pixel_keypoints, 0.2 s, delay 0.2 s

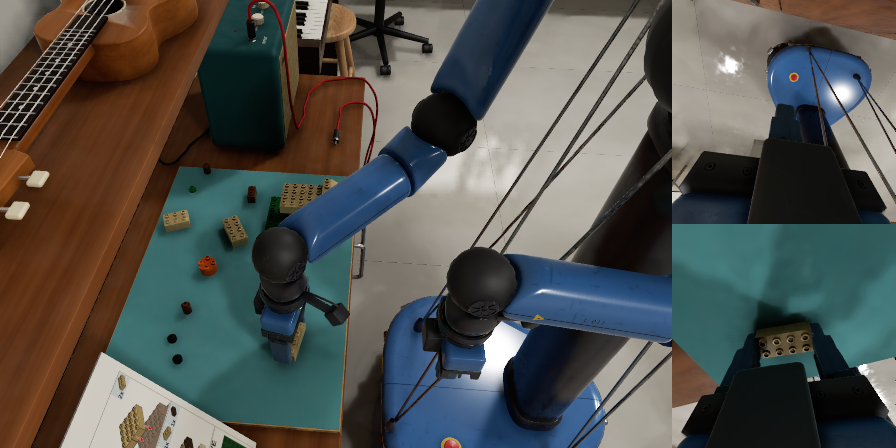R -78 188 868, -1 66 75, 24 -73 64, 63. L 160 210 751, -1 65 76, 7 -75 65, 0. Base. Camera 1510, 1 -65 -76

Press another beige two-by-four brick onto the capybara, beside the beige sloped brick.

R448601491446691496459634488 L625652500608703502609727498 B500500500
